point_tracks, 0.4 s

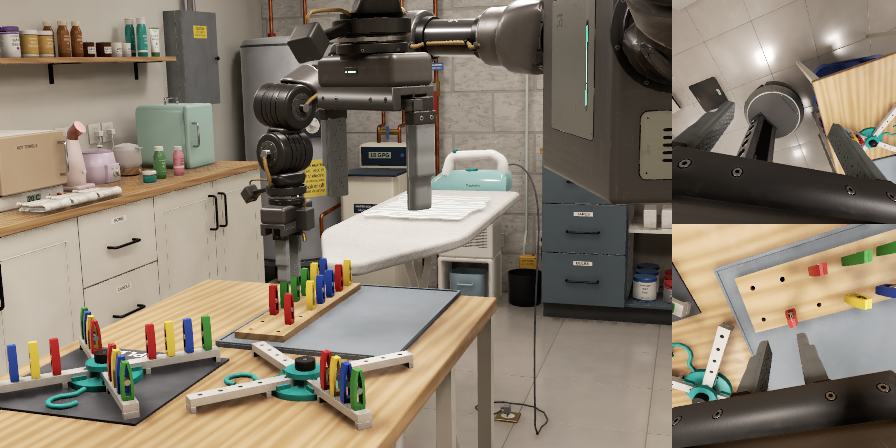R -81 83 1557, 3 98 17, 40 -17 90, 31. L 36 -32 820, 3 98 18, -58 -12 80, 110. Base. Camera 469, -3 -98 -17
0: (285.8, 202.6, 1.536)
1: (281.8, 274.3, 1.535)
2: (294.9, 267.8, 1.580)
10: (371.4, 54.5, 0.798)
11: (333.4, 182.1, 0.872)
12: (422.0, 195.5, 0.767)
base: (0.000, 0.000, 0.000)

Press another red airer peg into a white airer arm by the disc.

0: (284.3, 211.8, 1.556)
1: (280.9, 282.7, 1.554)
2: (293.2, 276.1, 1.600)
10: (371.0, 55.4, 0.798)
11: (333.2, 183.1, 0.871)
12: (421.7, 196.5, 0.767)
